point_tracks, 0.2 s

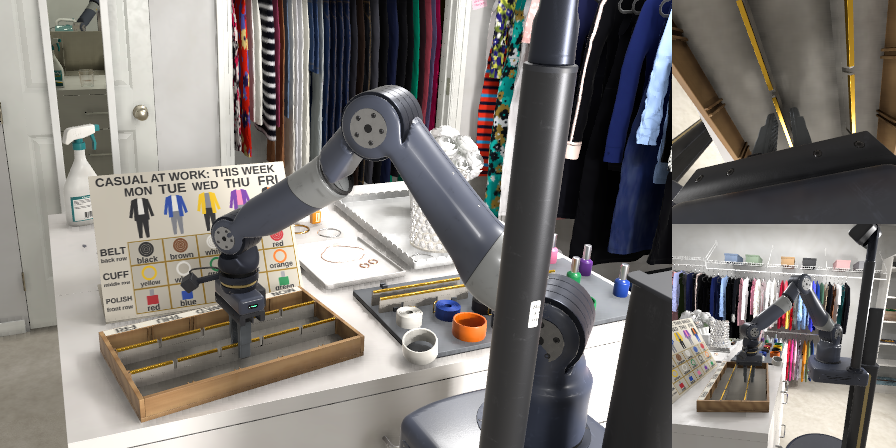R -172 222 1269, -2 94 35, -53 -31 79, 20. Base. Camera 1592, 3 -94 -34
0: (237.9, 285.7, 1.227)
1: (244.4, 350.9, 1.253)
2: (235.0, 341.0, 1.285)
base: (0.000, 0.000, 0.000)

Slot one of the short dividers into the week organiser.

0: (237.4, 270.5, 1.217)
1: (244.0, 336.5, 1.243)
2: (234.5, 326.9, 1.275)
